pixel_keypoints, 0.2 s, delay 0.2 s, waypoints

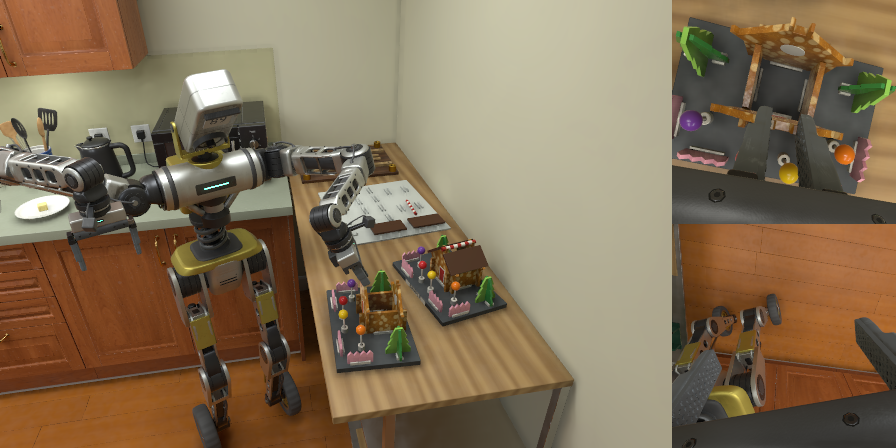R -525 75 1110, 3 86 51, -86 29 -43, 110. L 72 137 1222, 46 73 50, 12 51 -85, 21. Base. Camera 914, -3 -86 -51

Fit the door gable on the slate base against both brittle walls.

R261480500 L506533506527587507525576502 B501500500
